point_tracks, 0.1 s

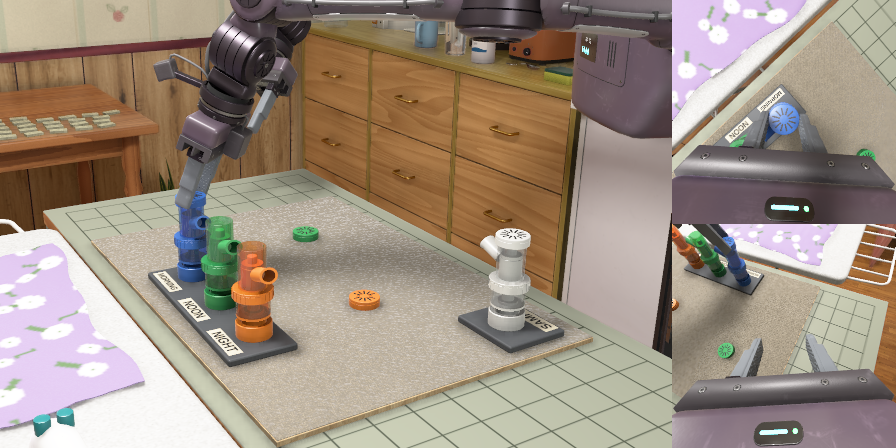R -162 -169 1446, -37 87 -33, -86 -18 48, 58. L -192 -42 1176, -37 83 42, 29 -33 90, 40. Base. Camera 1371, 1 -94 -35
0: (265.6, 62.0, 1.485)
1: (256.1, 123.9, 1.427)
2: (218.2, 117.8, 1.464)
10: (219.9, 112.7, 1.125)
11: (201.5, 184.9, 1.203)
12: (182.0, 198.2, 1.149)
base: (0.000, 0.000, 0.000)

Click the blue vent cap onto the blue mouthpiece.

0: (264.7, 62.4, 1.484)
1: (255.3, 124.4, 1.426)
2: (217.4, 118.4, 1.464)
10: (219.2, 125.9, 1.129)
11: (202.4, 199.4, 1.202)
12: (186.3, 211.1, 1.158)
